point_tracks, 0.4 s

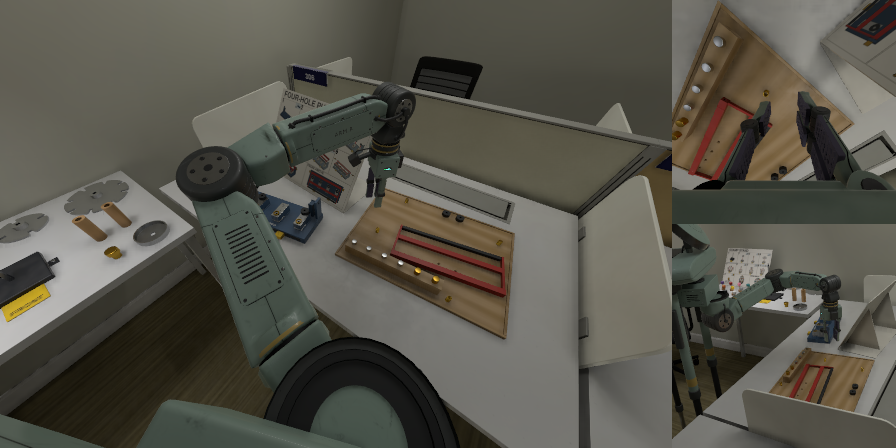R 114 -78 638, 0 67 74, -14 -74 66, 34. Base. Head 12 48. Camera 543, 0 -67 -74
0: (381.6, 158.3, 0.548)
1: (377.6, 201.9, 0.620)
2: (372.6, 189.5, 0.655)
base: (0.000, 0.000, 0.000)
head: (0.208, 0.838)

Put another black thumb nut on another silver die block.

0: (423.6, 157.3, 0.559)
1: (415.0, 200.2, 0.631)
2: (408.2, 188.1, 0.666)
